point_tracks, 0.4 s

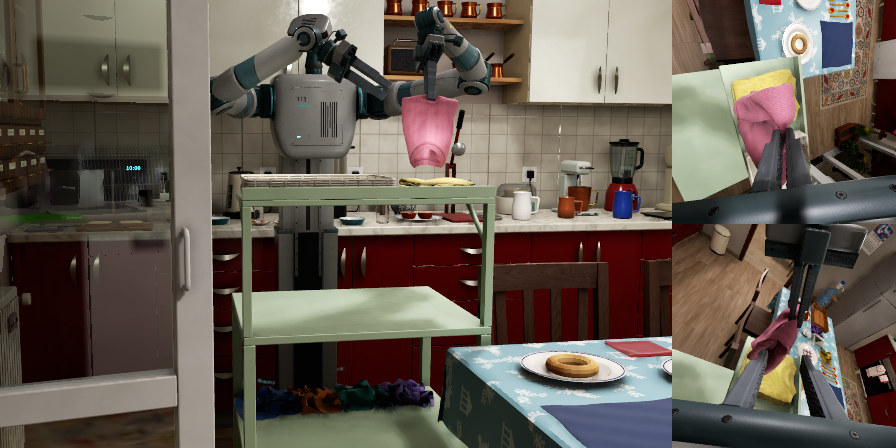R 133 -373 2098, 83 56 -5, 19 -35 -92, 48. L 262 -351 2097, -4 93 -38, 18 -37 -91, 6. Base. Camera 1301, 1 -99 -12
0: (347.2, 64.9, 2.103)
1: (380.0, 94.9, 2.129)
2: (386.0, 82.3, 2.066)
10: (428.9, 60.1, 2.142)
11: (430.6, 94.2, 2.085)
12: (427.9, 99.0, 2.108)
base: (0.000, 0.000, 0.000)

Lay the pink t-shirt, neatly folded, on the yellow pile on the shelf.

0: (355.7, 66.3, 2.094)
1: (388.7, 96.4, 2.118)
2: (394.7, 83.6, 2.056)
10: (428.9, 60.0, 2.142)
11: (430.6, 94.2, 2.086)
12: (428.1, 98.6, 2.108)
